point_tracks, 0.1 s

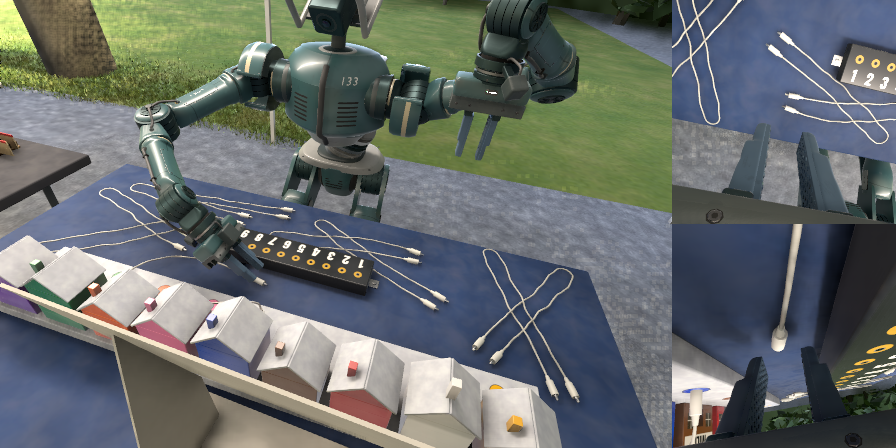R -181 101 763, 65 68 32, 23 -58 78, 29. L 236 -130 614, -7 78 62, -96 -23 18, 23. Base. Camera 597, 7 -79 -62
0: (210.2, 232.2, 0.724)
1: (247.7, 277.2, 0.744)
2: (256.9, 261.8, 0.782)
10: (492.7, 78.3, 0.540)
11: (456.3, 146.8, 0.618)
12: (481.6, 151.5, 0.610)
base: (0.000, 0.000, 0.000)

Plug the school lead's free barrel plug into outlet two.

0: (212.9, 236.4, 0.731)
1: (250.0, 280.9, 0.750)
2: (259.1, 265.5, 0.788)
10: (492.6, 78.2, 0.540)
11: (456.2, 146.7, 0.618)
12: (481.5, 151.5, 0.610)
